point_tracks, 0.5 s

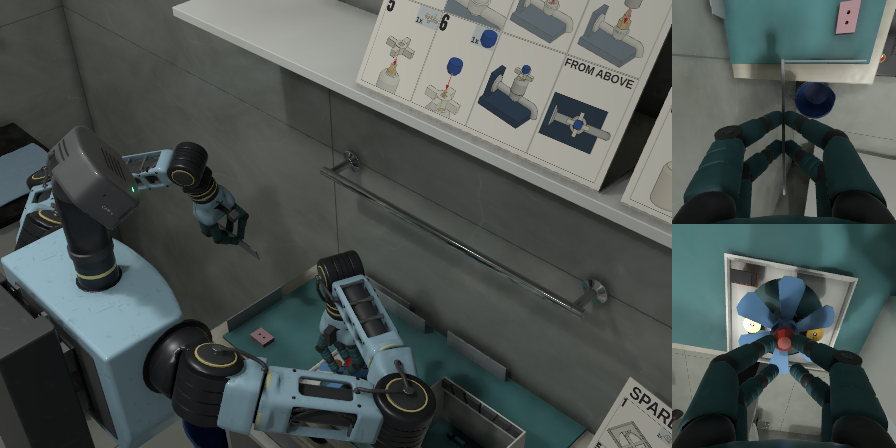R 20 258 1584, 5 79 61, 82 32 -48, 13, tips 18 -14 131, 19 15 131, -19 14 131, -19 -14 131. L -221 21 1794, 29 61 74, -67 68 -30, 0, tips 19 6 131, 19 -7 130, -19 -7 131, -19 6 131. Camera 1264, -5 -80 -60
0: (342.6, 314.7, 1.512)
1: (338.2, 358.1, 1.593)
2: (353.0, 365.2, 1.576)
3: (0.018, -0.014, 0.131)
4: (0.019, 0.015, 0.131)
5: (-0.019, 0.014, 0.131)
6: (-0.019, -0.014, 0.131)
10: (207.7, 196.9, 1.705)
11: (227.0, 236.0, 1.791)
12: (233.7, 229.6, 1.797)
13: (0.019, 0.006, 0.131)
14: (0.019, -0.007, 0.130)
15: (-0.019, -0.007, 0.131)
16: (-0.019, 0.006, 0.131)

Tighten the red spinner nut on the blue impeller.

0: (338.7, 308.3, 1.531)
1: (344.0, 349.4, 1.615)
2: (338.8, 361.1, 1.591)
3: (0.019, -0.014, 0.131)
4: (0.019, 0.013, 0.131)
5: (-0.019, 0.015, 0.131)
10: (207.7, 196.9, 1.705)
11: (227.1, 236.0, 1.790)
12: (233.8, 229.5, 1.796)
13: (0.019, -0.005, 0.125)
14: (0.019, 0.014, 0.118)
15: (-0.019, 0.017, 0.116)
16: (-0.019, -0.017, 0.116)
